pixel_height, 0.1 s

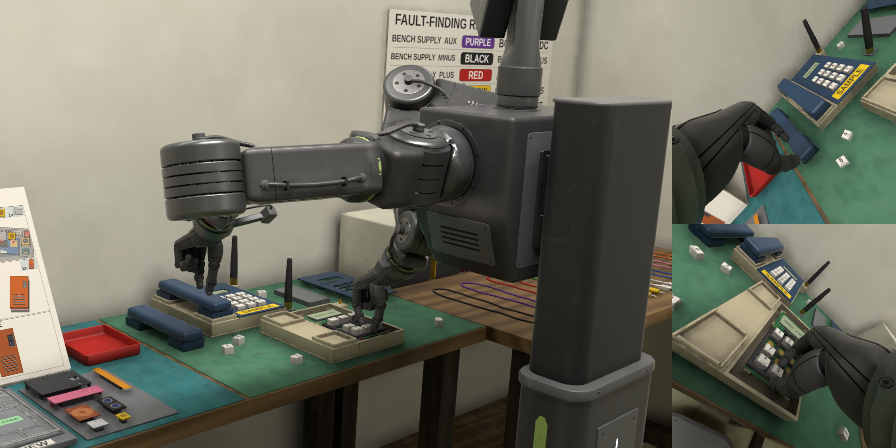R 79 485 1471, 0 100 0, -66 0 75, 8, tips 13 25 104, 13 54 105, 5 37 59, -8 34 52, -18 33 48. L -195 409 1399, 0 100 0, 56 0 -83, 12, tips 12 -22 105, 13 -57 106, 5 -36 62, -9 -34 55, -19 -34 49. Base. Camera 526, 1 21 98, 100 -5 0

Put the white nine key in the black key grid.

R368303076500500500501t500500500i500501500m500500502r500500502l501500502 L203284117500500500501t500499500i500501500m500500500r500500500l500500499 B500500500
